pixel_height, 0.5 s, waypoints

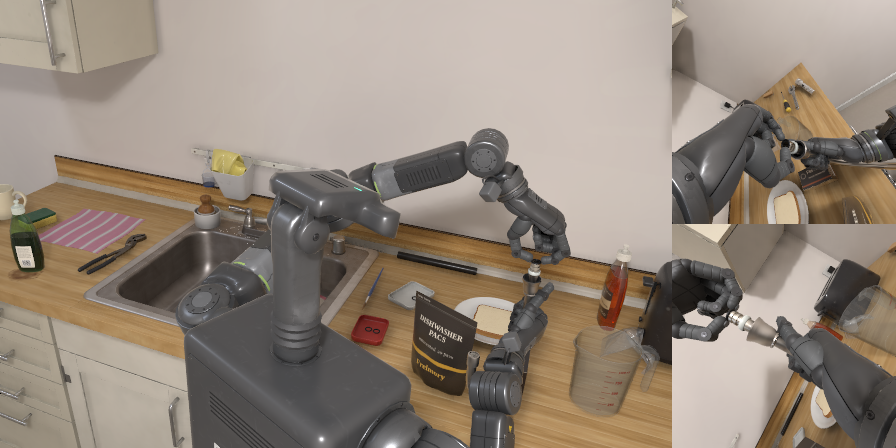R 351 622 970, -18 -26 95, 98 -6 17, 0, tips 64 96 78, 23 43 57, 5 42 52, -12 41 46, -28 39 50. L 369 529 921, 5 100 2, -94 4 33, 4, tips 17 -34 106, 18 -61 108, 6 -43 71, -10 -41 63, -21 -39 57. Base. Camera 865, 1 45 90, 100 -2 0

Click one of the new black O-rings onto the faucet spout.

R509291243499500500500t501499501i500502499m500503500r500502499l500501499 L535263335500500500499t500499500i500500500m500500500r500500500l500500500 B500500500
